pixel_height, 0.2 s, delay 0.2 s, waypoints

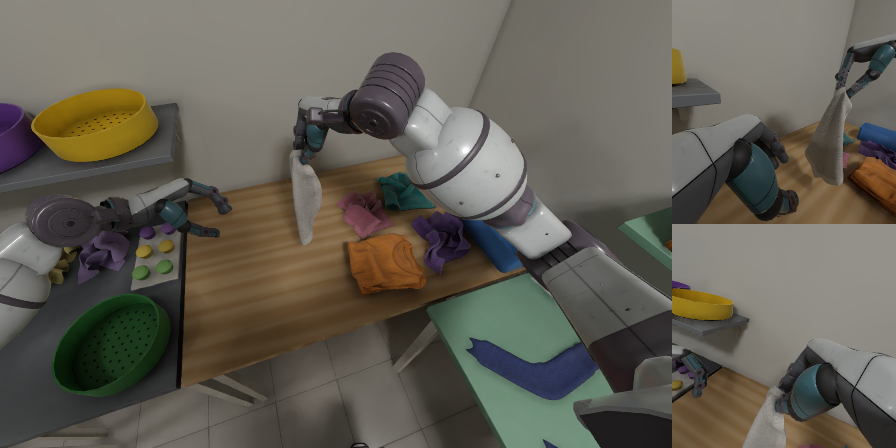R -68 349 476, -36 93 8, -36 -22 91, 0, tips 22 50 154, 30 68 156, 6 62 155. L -280 475 397, 63 77 4, -14 17 -98, 46, tips 22 -25 153, 30 -91 154, 6 -91 154. Base. Head -7 51. Camera 695, 0 78 63, 100 0 0

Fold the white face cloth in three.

R304153346t504538482i499474487m502487493 L217219212500499499500t500500500i500500500m500500500 B500500500
